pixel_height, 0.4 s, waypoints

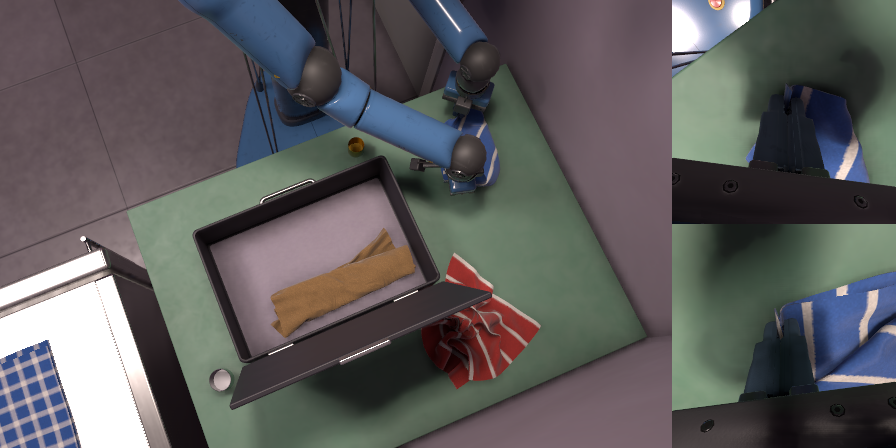R 266 1321 406, 11 99 10, -12 -9 99, 4. L 283 1325 572, 2 100 -1, 94 -2 -34, 4. Base. Camera 1339, 0 97 22, 100 0 0

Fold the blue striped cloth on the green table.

R455177037497500501497 L463107034501503499496
